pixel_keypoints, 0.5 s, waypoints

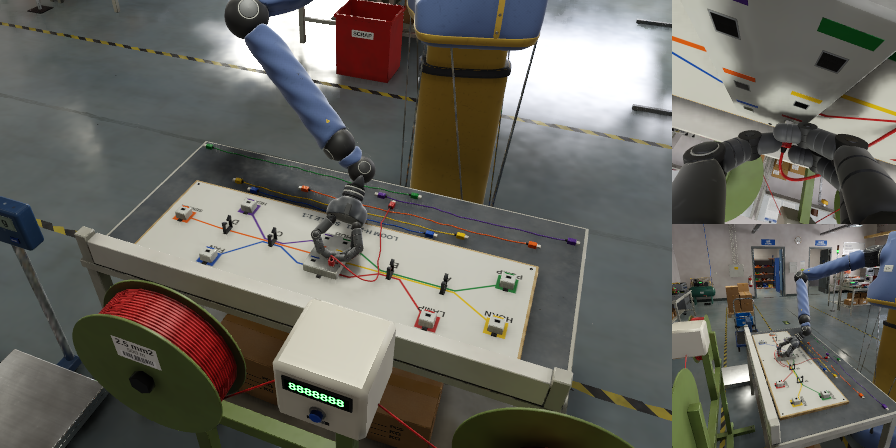R -12 95 1616, -32 93 -16, 95 31 -5, 0, tips 0 -14 161, 15 -3 156, -15 16 162. Base. Camera 1184, 0 -76 -64

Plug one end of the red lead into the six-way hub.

R504488492490550499497554499t500520486i500494495m500474483 B500500500
